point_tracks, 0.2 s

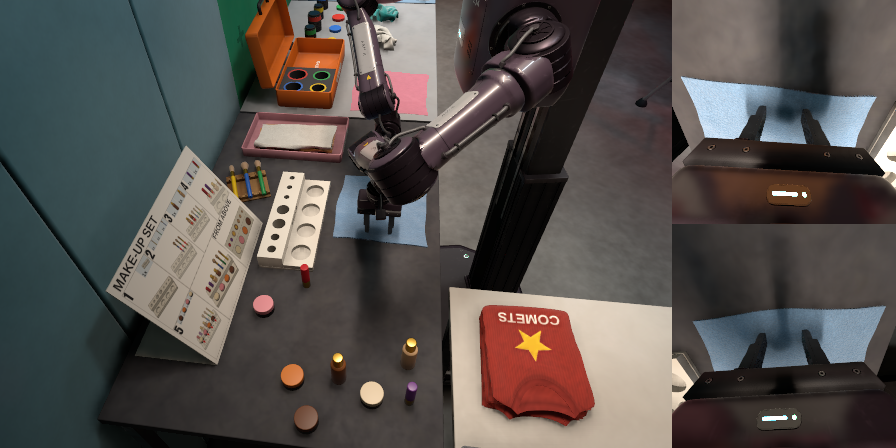R 141 -118 1378, 3 67 74, 99 10 -13, 50. L 115 11 1262, 3 67 74, -99 -9 12, 50. Base. Camera 963, -3 -67 -74
0: (385.1, 150.8, 1.289)
1: (371.2, 181.9, 1.382)
2: (395.1, 183.9, 1.373)
10: (379.3, 195.3, 1.173)
11: (364.6, 225.9, 1.267)
12: (390.7, 228.2, 1.258)
base: (0.000, 0.000, 0.000)

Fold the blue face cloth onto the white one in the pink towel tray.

0: (385.1, 151.2, 1.290)
1: (372.2, 182.3, 1.383)
2: (394.0, 184.2, 1.375)
10: (379.3, 195.7, 1.174)
11: (365.7, 226.4, 1.267)
12: (389.6, 228.5, 1.259)
